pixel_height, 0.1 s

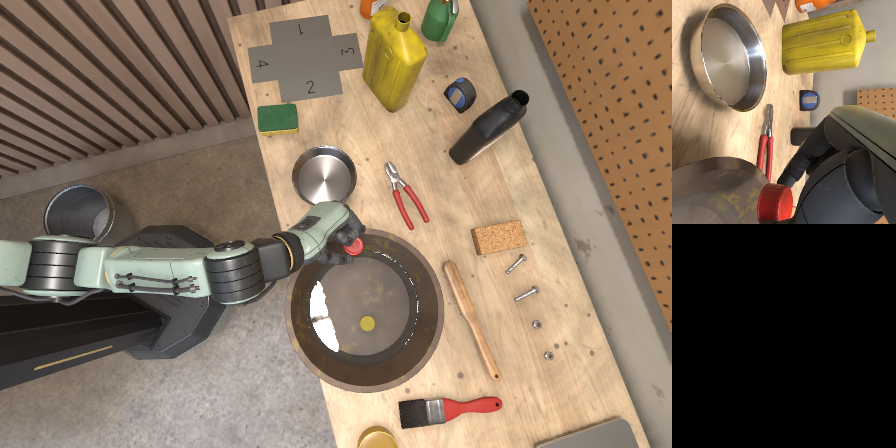R 42 641 76, 61 75 -25, 34 3 94, 20, tips 19 27 149, 20 80 150, 8 54 77, -13 50 68. Camera 768, 2 98 18, 100 -2 0

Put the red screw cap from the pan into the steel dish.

R346216134499494499485t501511498i502489497m500500500r500502499
